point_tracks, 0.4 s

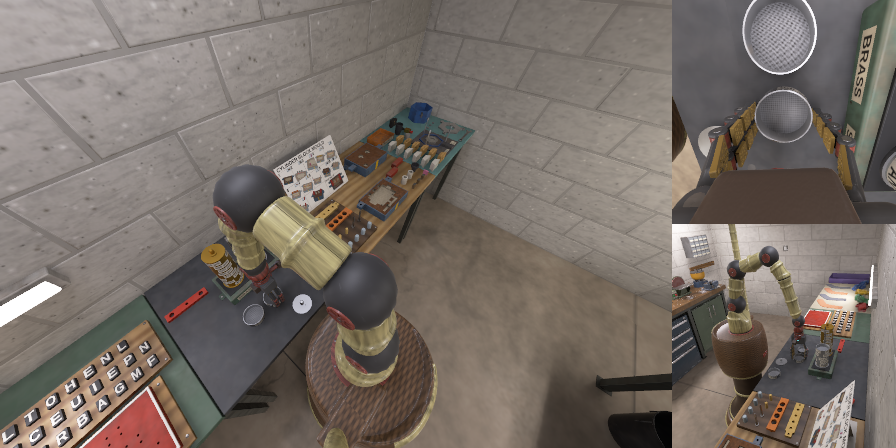R -268 299 941, 0 62 78, -77 -50 40, 79. Base. Camera 961, 0 -62 -79
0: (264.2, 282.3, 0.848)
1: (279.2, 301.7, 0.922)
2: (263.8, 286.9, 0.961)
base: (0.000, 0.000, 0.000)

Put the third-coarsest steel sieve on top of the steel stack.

0: (259.4, 271.8, 0.804)
1: (274.6, 292.3, 0.880)
2: (260.3, 278.7, 0.916)
